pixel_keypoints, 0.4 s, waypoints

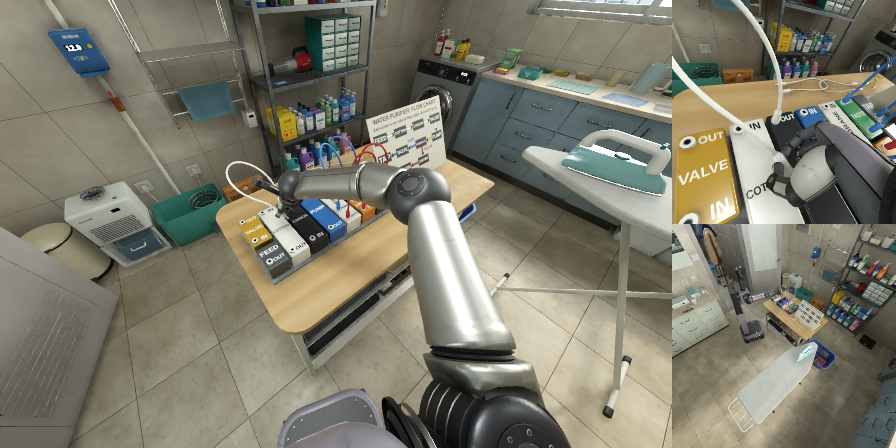R -173 -31 702, -49 66 56, 24 -52 82, 3, tips 15 28 91, 15 48 92, 6 38 53, -8 36 47. Base. Head -18 48. Camera 1374, 0 -67 -74

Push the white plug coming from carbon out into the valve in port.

R456455448430478465433474453t502517491i504483488m500500500r500499501 B500500500 E499500
